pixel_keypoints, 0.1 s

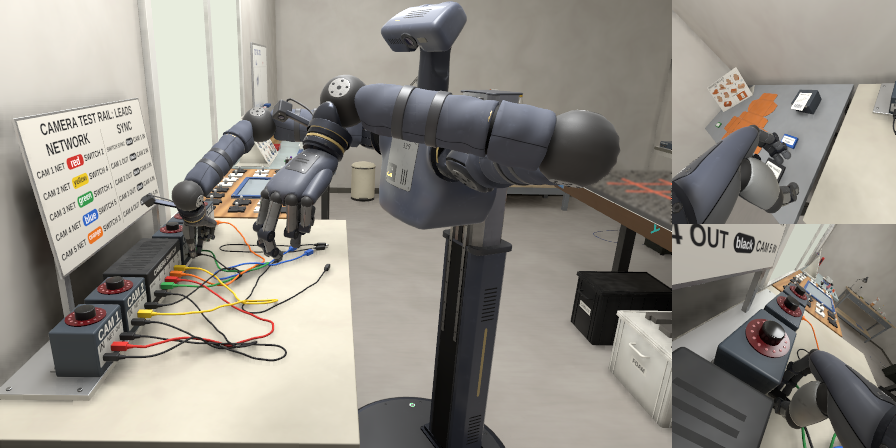R -386 75 1340, -9 93 35, 1 -35 94, 7, tips 15 35 124, 23 57 125, 7 57 124, -10 43 56, -22 42 51. L -73 28 695, -8 94 35, 56 -24 79, 33, tips 15 -22 124, 23 -71 125, 6 -71 125, -10 -40 66, -22 -39 59. Base. Camera 544, 1 -95 -31

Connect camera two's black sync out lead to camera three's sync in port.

R357478500357542503359538497t502516494i499492497m499492496r500500500l501499501 L451405500t500500501i500501500m500500500r500500500l500500499
